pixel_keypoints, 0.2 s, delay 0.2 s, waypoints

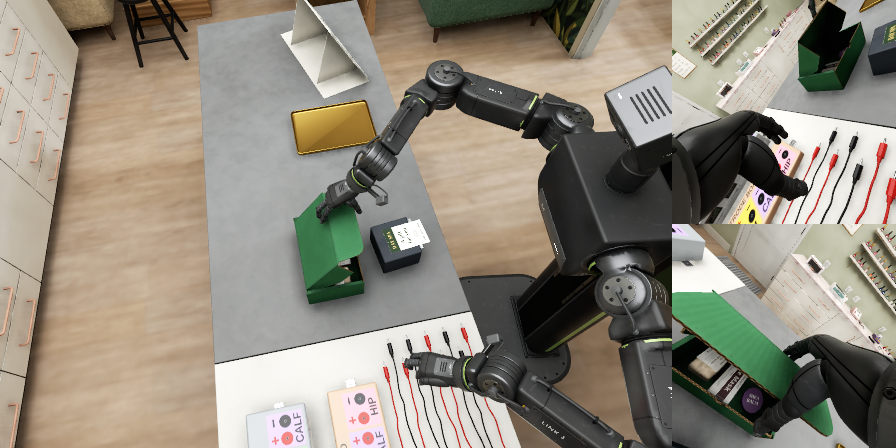R 12 -24 1128, 5 50 87, -98 20 -5, 81, tips 13 -10 103, 20 90 104, 6 90 105, -8 34 55, -18 33 50. L 200 316 946, -4 48 88, 95 29 -12, 60, tips 12 -3 104, 20 -76 105, 5 -75 105, -8 -34 56, -18 -33 50. Base. Camera 1156, -4 -50 -86

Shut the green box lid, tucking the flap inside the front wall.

R493441488507480493470486480t501502502i499497501m500498501r500500499l500500500 L604699500609725500572706500t500500500i500500500m500500500r500500500l500500501 B500500500
